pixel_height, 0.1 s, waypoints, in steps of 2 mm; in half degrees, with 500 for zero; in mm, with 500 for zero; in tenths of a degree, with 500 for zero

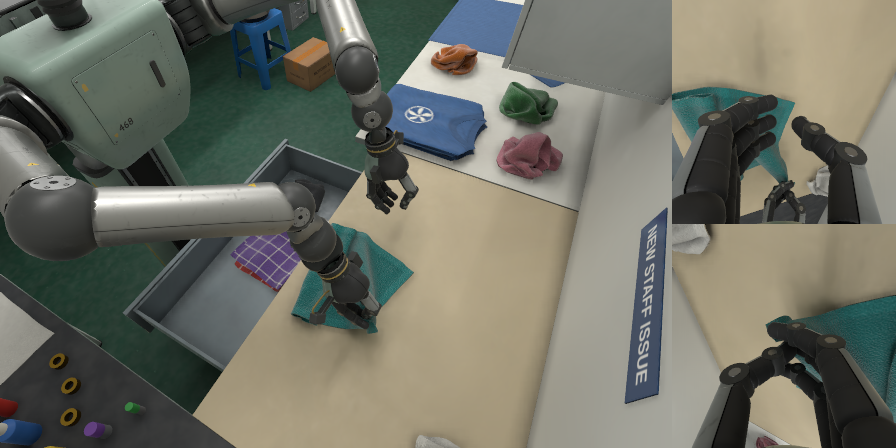R 33 701 279, 40 89 -21, -77 45 45, 0, tips 0 4 140, 23 -6 141, 0 13 149, -23 -6 141. L 109 639 521, 26 95 -17, 83 -31 -46, 15, tips 0 17 145, 23 -16 146, 0 -16 147, -23 -15 147. Base. Camera 1592, -4 81 59, 100 4 0

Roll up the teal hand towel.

R366316442500500501501t500511493i500500500m500480491r500500500 L395201476500500501499t500500500i500501500m500499500r500500499 B499500500
